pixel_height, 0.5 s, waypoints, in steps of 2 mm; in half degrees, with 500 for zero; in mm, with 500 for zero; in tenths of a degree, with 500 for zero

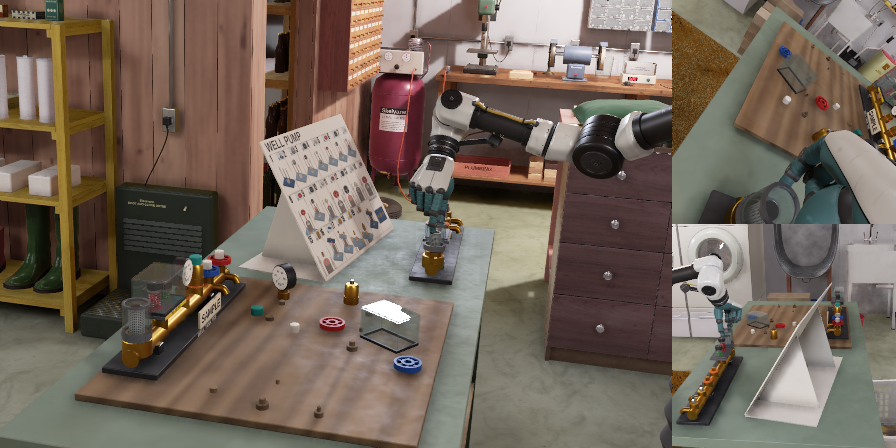R 226 481 1682, 0 100 0, -38 0 -93, 22, tips 16 21 124, 16 72 125, 6 45 63, -10 43 56, -22 42 51. Base. Camera 1482, 1 28 96, 100 -4 0

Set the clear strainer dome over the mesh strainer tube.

R435227496501500500485t501523494i503477493m500499501r500500500l500500500 B500500500
